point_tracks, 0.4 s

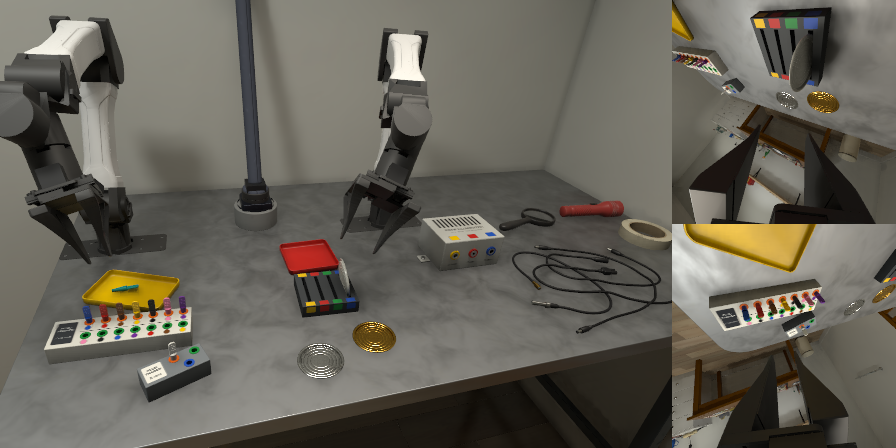R -348 42 645, 39 92 -1, 88 -37 31, 26. L 41 27 747, -39 89 -23, 91 41 9, 58. Camera 515, 6 -87 -48
0: (64.8, 176.1, 0.646)
1: (79.6, 258.0, 0.638)
2: (112.4, 245.9, 0.652)
10: (384.9, 177.3, 0.774)
11: (380.0, 248.5, 0.750)
12: (338.3, 229.5, 0.743)

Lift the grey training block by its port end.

0: (65.0, 173.1, 0.633)
1: (92.8, 253.2, 0.626)
2: (123.9, 238.9, 0.654)
10: (351.6, 193.1, 0.718)
11: (334.8, 268.7, 0.690)
12: (293.2, 245.0, 0.708)
